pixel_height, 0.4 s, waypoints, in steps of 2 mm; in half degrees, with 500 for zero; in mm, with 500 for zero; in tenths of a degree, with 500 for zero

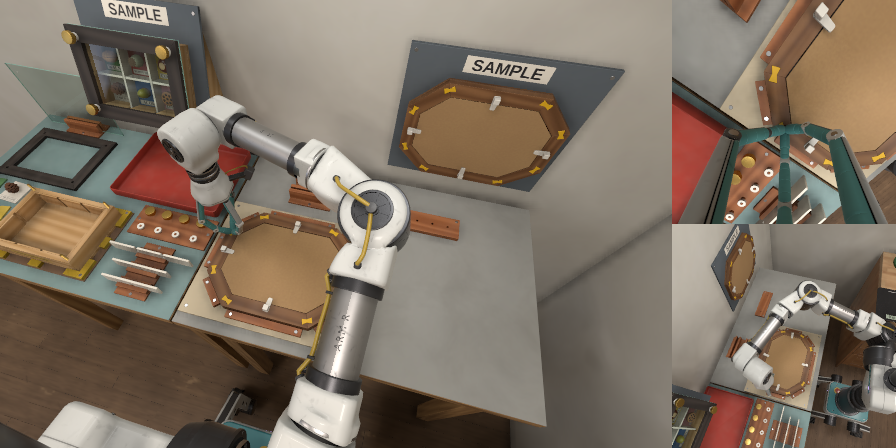R -253 688 435, 0 100 0, -12 0 -99, 0, tips 0 -4 200, 5 5 200, -5 5 199. Base. Camera 1583, 1 84 55, 100 -1 0

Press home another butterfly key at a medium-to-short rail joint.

R233232438500500500500t500509497i490493496m511493495 B500500500
